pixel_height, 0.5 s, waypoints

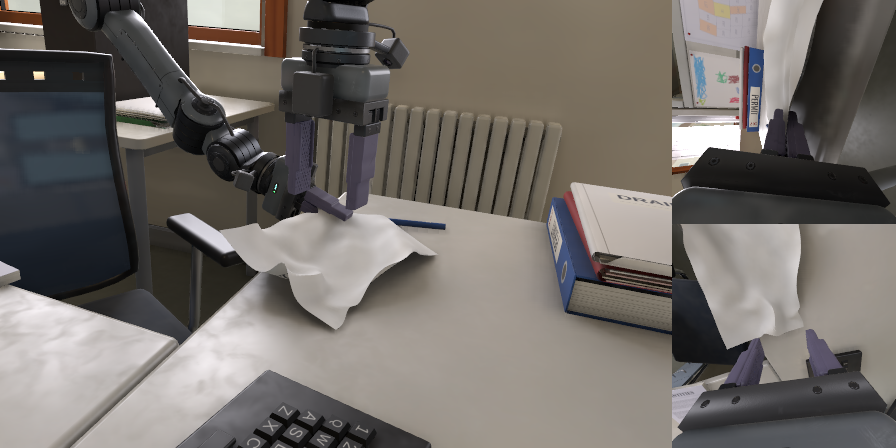R 2 153 495, 0 100 0, 85 0 -53, 60. L 27 270 725, 86 31 -41, -28 95 14, 6. Base. Camera 291, 3 36 93, 100 -7 0

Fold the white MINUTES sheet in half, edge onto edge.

R326187138 L335219019498482496494 B500500500
